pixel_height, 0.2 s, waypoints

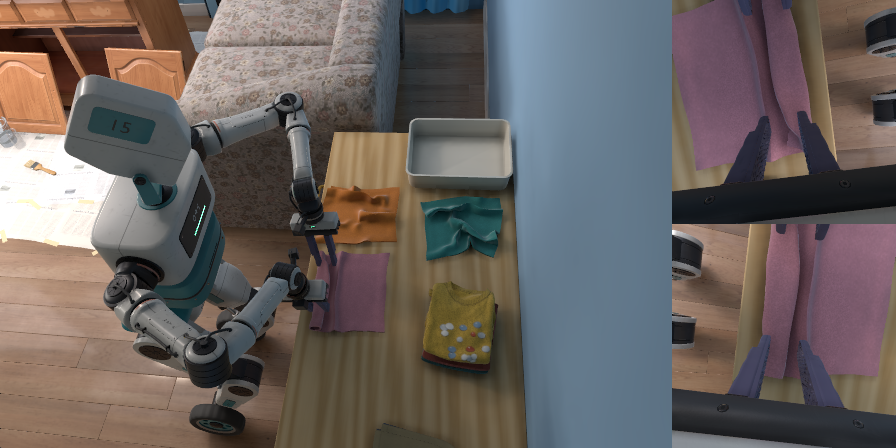R -213 1439 804, 17 96 20, 98 -14 -14, 36. L -192 1440 955, 10 97 -24, -98 14 14, 36. Base. Camera 1493, -9 79 60, 99 11 0

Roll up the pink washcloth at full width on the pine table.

R313305056498500485500 L321259055498500484500 B500500500
